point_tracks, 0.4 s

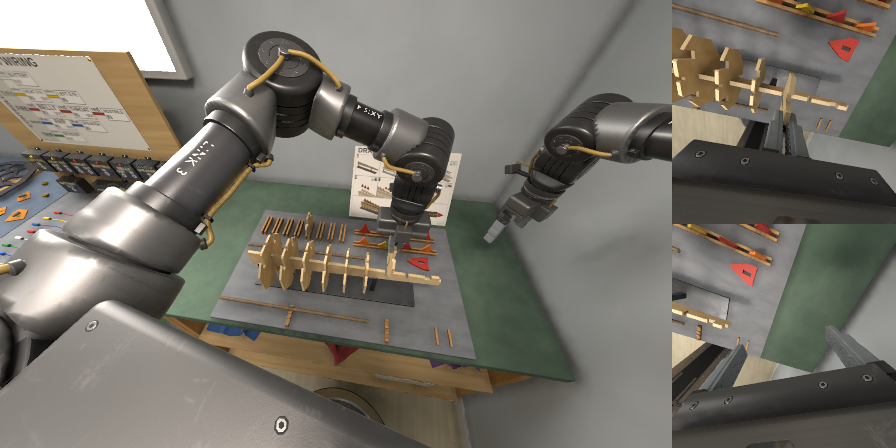R 446 15 588, 0 67 74, 91 -31 29, 110. L 151 62 580, 0 68 74, 99 11 -10, 6. Base. Camera 728, 0 -68 -74
0: (535.4, 193.6, 0.499)
1: (487.6, 237.1, 0.569)
2: (521.7, 221.2, 0.606)
10: (403.8, 214.2, 0.492)
11: (398.3, 247.4, 0.579)
12: (388.3, 246.3, 0.581)
base: (0.000, 0.000, 0.000)

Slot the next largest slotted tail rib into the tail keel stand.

0: (535.5, 193.6, 0.499)
1: (487.6, 237.1, 0.569)
2: (521.7, 221.2, 0.606)
10: (400.4, 224.2, 0.516)
11: (394.5, 254.5, 0.604)
12: (387.0, 253.6, 0.606)
